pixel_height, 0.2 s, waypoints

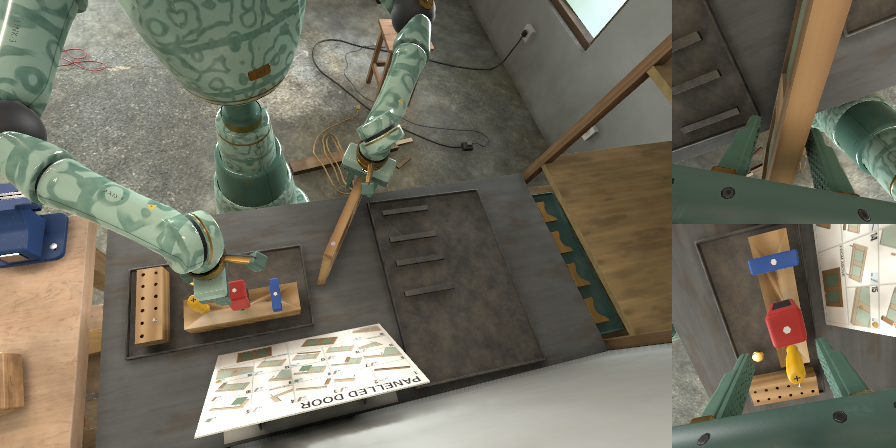R -145 686 187, 4 100 -1, 21 -1 -98, 63. L 140 735 450, -2 100 1, -93 -2 38, 46. Base. Camera 961, 10 90 43, 99 -11 0

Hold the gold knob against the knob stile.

R200271285499518490492 L359186227500500500500 B500500500
